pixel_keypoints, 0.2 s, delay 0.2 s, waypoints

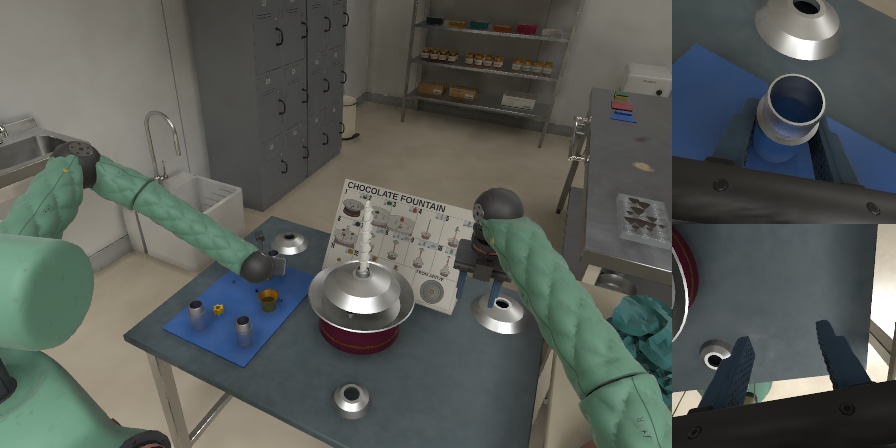R 292 152 920, -3 84 54, 93 23 -30, 54. L -192 123 1363, 9 5 100, 99 9 -9, 42. Base. Camera 885, 3 -84 -54

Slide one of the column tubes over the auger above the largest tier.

R649538501620599500655614500 L428558498445557499430555498 B500500500
